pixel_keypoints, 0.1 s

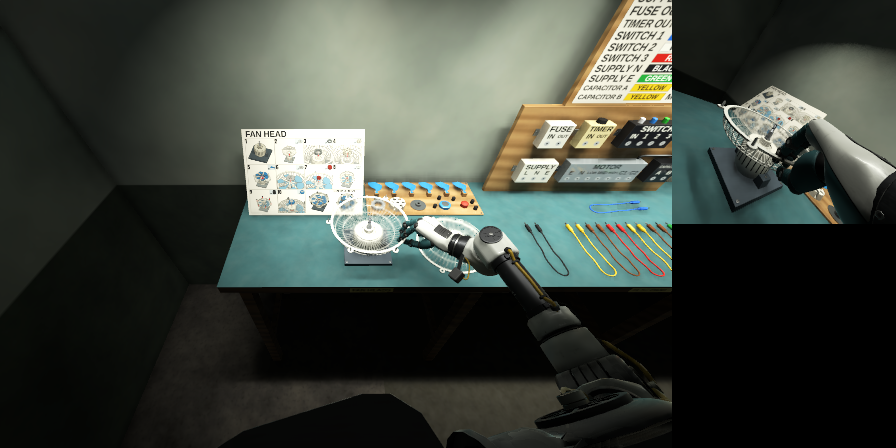R 195 43 792, -52 24 82, -51 -85 -8, 0, tips 10 37 123, 24 51 126, 4 54 126, -10 41 57, -21 38 54. Base. Head -15 46. Camera 708, 0 -69 -72

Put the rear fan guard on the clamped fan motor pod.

R600507500569529501563513499t502490500i501513499m500511499r500499502l500500501 B500500500 E500500
